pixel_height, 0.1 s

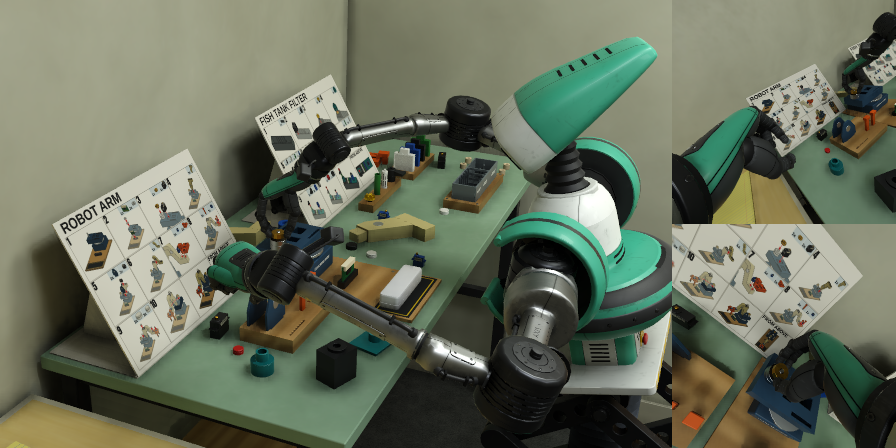R -102 779 1685, 1 100 0, -95 1 32, 19, tips 14 31 124, 24 65 125, 7 64 125, -10 42 57, -22 41 51. L -125 674 1246, -5 85 52, 66 42 -62, 9, tips 15 -30 124, 15 -64 125, 6 -43 74, -9 -40 66, -21 -39 60. Base. Camera 910, 1 41 91, 100 -2 0

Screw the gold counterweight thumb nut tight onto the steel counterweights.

R277230131501561499485t504522492i498490497m500490496r500500500l500500500 L246288235500500500501t500501501i500500500m500500500r500500500l500500500 B500500500
